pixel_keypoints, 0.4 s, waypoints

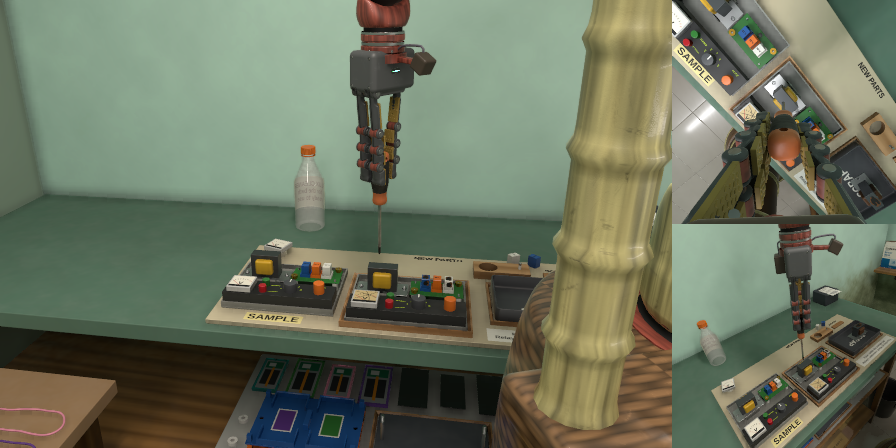R 71 -88 915, 2 93 37, 73 -26 62, 26. Base. Camera 1375, -1 -93 -37

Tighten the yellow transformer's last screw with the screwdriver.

R556291494556412492553404498 B500500500
